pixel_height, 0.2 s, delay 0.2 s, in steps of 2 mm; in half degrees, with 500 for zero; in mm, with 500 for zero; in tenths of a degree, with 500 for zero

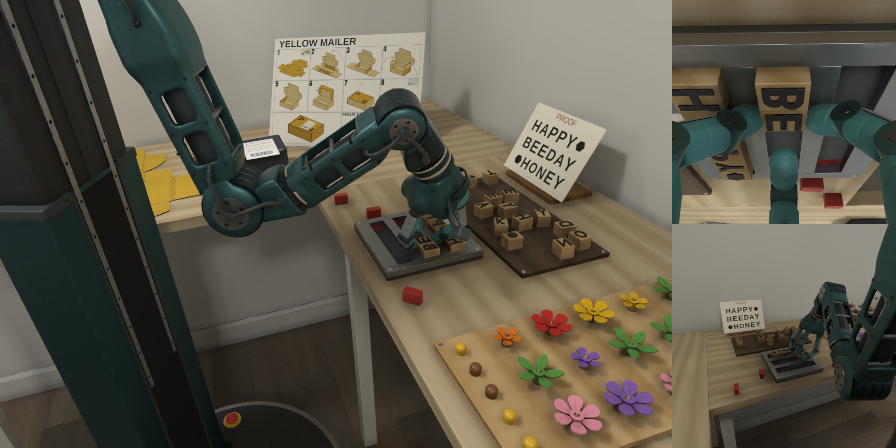R 109 428 702, -11 91 39, -95 -21 22, 27, tips 0 -24 153, 21 12 153, -15 9 151. Base. Camera 1317, -4 49 87, 100 9 0

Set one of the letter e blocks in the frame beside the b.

R420232445500500500508t500496499i503501500m497502500 B500500500
